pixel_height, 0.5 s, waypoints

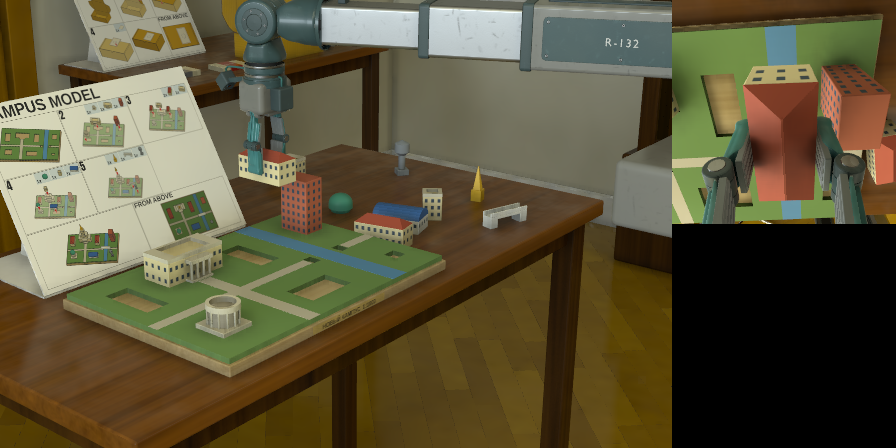R -112 493 1709, 0 100 0, 65 0 76, 39. Base. Camera 646, 0 33 94, 100 0 0

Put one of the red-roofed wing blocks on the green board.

R248219081499499500490
